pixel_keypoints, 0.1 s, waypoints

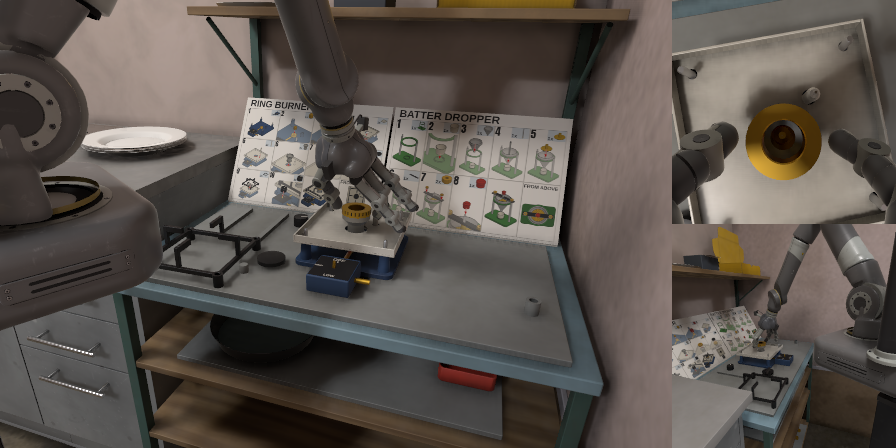R 41 -38 936, 20 70 69, 85 22 -47, 72, tips 0 -49 176, 30 110 169, 0 47 178, -30 109 169. Base. Camera 1231, 2 -92 -39

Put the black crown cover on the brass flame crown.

R508401499499463501540478498t500498500i500511492m500502500r500511492 B500500500
